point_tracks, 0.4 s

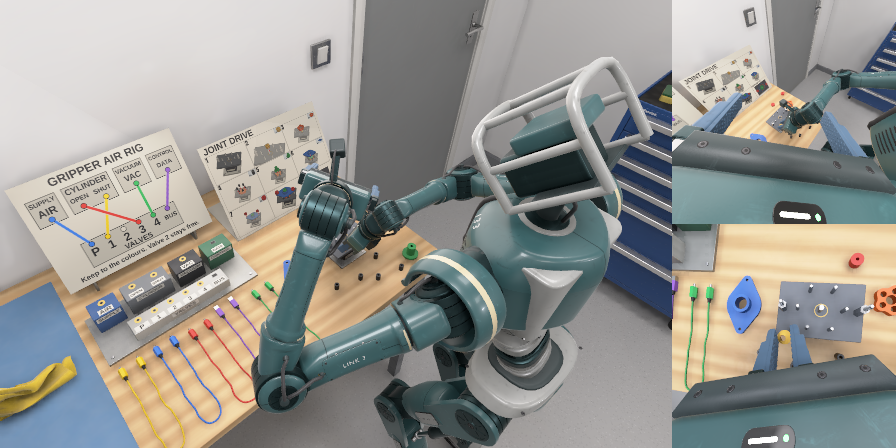R 25 58 1217, -48 37 80, 53 -60 60, 18. L 14 -81 828, 15 -32 93, 94 35 -3, 110. Base. Camera 1818, 2 -70 -71
0: (367.5, 228.2, 1.121)
1: (340.6, 248.4, 1.205)
2: (347.6, 239.7, 1.228)
10: (332.5, 197.0, 0.716)
11: (375.1, 191.8, 0.826)
12: (310.3, 167.7, 0.830)
base: (0.000, 0.000, 0.000)

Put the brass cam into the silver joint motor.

0: (362.9, 219.7, 1.134)
1: (342.2, 233.9, 1.235)
2: (347.6, 230.5, 1.245)
10: (332.5, 197.0, 0.716)
11: (375.1, 191.9, 0.826)
12: (310.3, 167.7, 0.830)
